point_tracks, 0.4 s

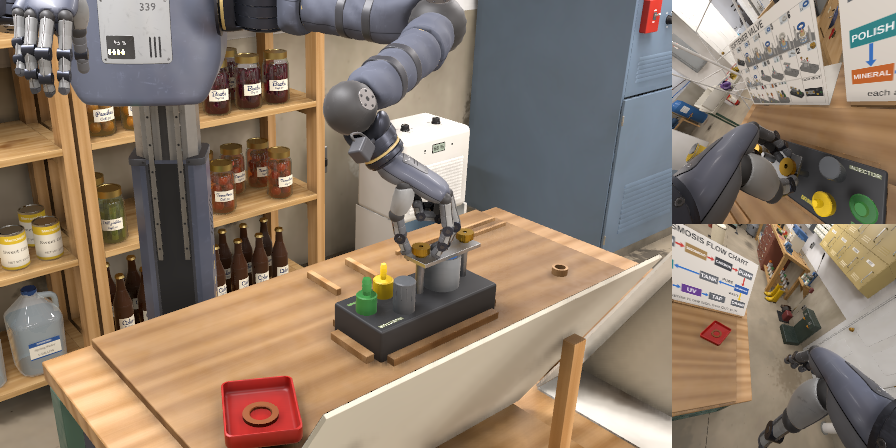R -340 -192 996, 0 92 40, 4 40 -92, 96, tips 15 -12 123, 21 106 124, 4 106 125, -13 107 122, -28 104 102. L 121 31 1102, 0 92 40, -100 -3 5, 27, tips 15 -26 125, 24 -68 126, 6 -68 126, -10 -40 66, -21 -39 59. Base. Camera 1445, 0 -92 -40
0: (57.5, -23.9, 0.949)
1: (82.1, 64.0, 1.050)
2: (57.5, 84.1, 0.943)
3: (0.015, -0.012, 0.123)
4: (0.021, 0.106, 0.124)
5: (0.004, 0.106, 0.125)
6: (-0.013, 0.107, 0.122)
7: (-0.028, 0.104, 0.102)
10: (424.6, 165.1, 1.054)
11: (403.8, 244.4, 1.103)
12: (436.8, 245.4, 1.101)
13: (0.015, -0.026, 0.125)
14: (0.024, -0.068, 0.126)
15: (0.006, -0.068, 0.126)
16: (-0.010, -0.040, 0.066)
17: (-0.021, -0.039, 0.059)
base: (0.000, 0.000, 0.000)

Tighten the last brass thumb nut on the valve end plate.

0: (57.3, -23.7, 0.948)
1: (81.9, 64.2, 1.049)
2: (57.3, 84.3, 0.943)
10: (424.0, 165.2, 1.054)
11: (410.6, 244.6, 1.103)
12: (428.8, 245.4, 1.101)
13: (0.015, -0.033, 0.125)
14: (0.024, -0.059, 0.126)
15: (0.006, -0.061, 0.126)
16: (-0.010, -0.040, 0.065)
